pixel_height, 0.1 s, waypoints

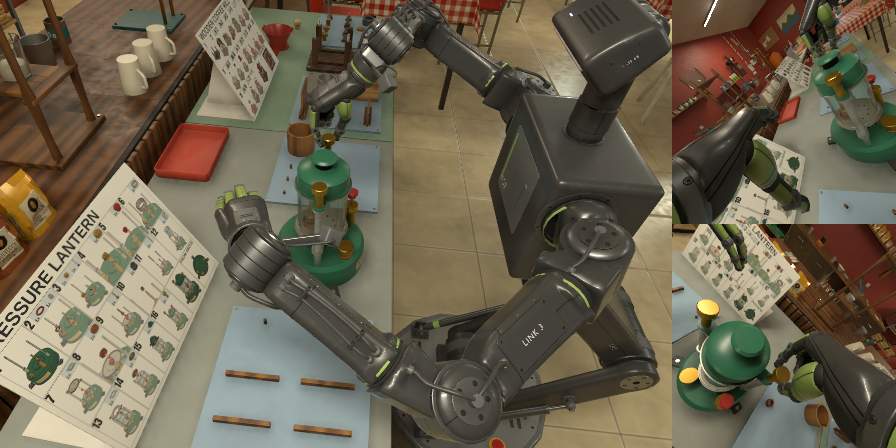R 12 533 779, 0 100 2, -100 0 -9, 7, tips 4 30 124, 25 61 126, 7 45 70, -10 42 63, -21 40 57. L -107 564 525, -10 93 36, 28 37 -88, 96, tips 15 24 116, 21 -118 117, 4 -118 118, -12 -119 114, -28 -114 95. Base. Camera 808, 4 71 71, 100 -5 0

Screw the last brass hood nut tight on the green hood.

R328137275500500500493t513511497i494491496m500500500r500500500l500500499 L254236244499500500500t500500500i500500499m500500500r500500500l500499499 B500500500
